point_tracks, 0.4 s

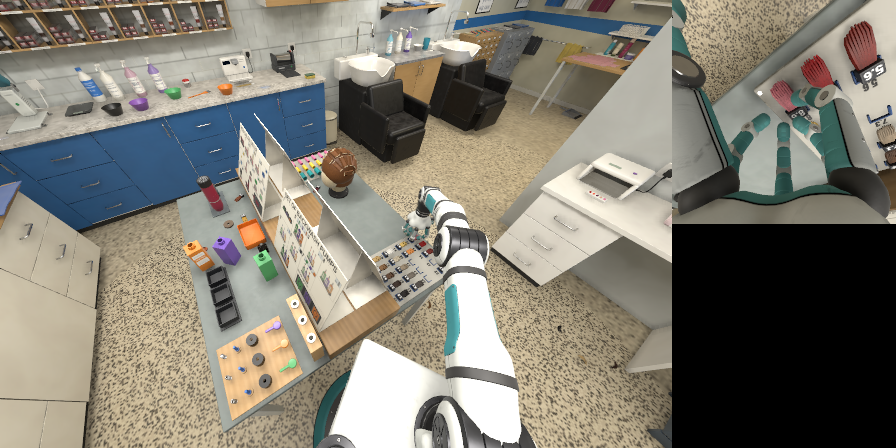R 374 49 1085, 0 65 76, -86 39 -33, 93, tips 0 -119 127, 26 -8 147, 8 21 145, -14 18 146, -25 -8 146. Base. Head 25 50. Camera 903, 0 -64 -77
0: (419.4, 216.5, 0.993)
1: (420.9, 228.5, 1.103)
2: (403.5, 237.9, 1.066)
3: (0.000, -0.119, 0.127)
4: (0.026, -0.008, 0.147)
5: (0.008, 0.021, 0.145)
6: (-0.014, 0.018, 0.146)
7: (-0.025, -0.008, 0.146)
base: (0.000, 0.000, 0.000)
head: (0.438, 0.873)

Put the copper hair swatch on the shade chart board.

0: (424.2, 204.7, 0.932)
1: (425.7, 218.6, 1.041)
2: (406.7, 228.0, 1.006)
4: (0.026, -0.008, 0.146)
5: (0.013, 0.019, 0.147)
7: (-0.026, -0.008, 0.146)
